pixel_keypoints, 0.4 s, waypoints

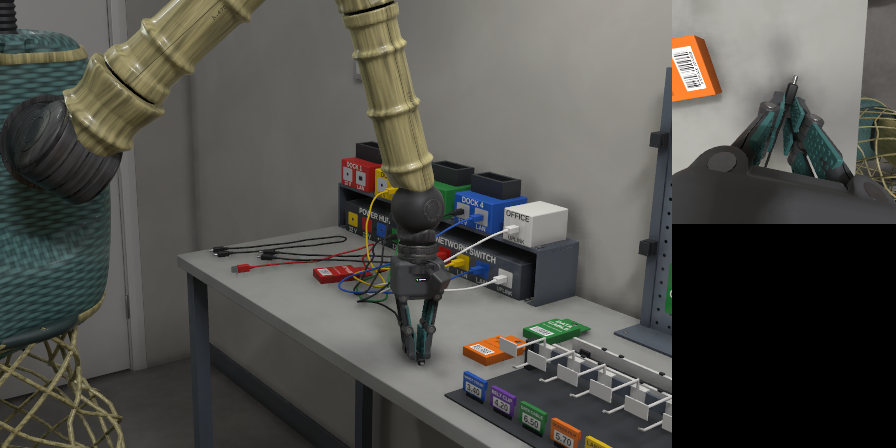R 133 200 1470, 1 98 17, -99 3 -14, 11. Base. Camera 1413, 0 -96 -27

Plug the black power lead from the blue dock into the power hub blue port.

R579503489586609489574612489
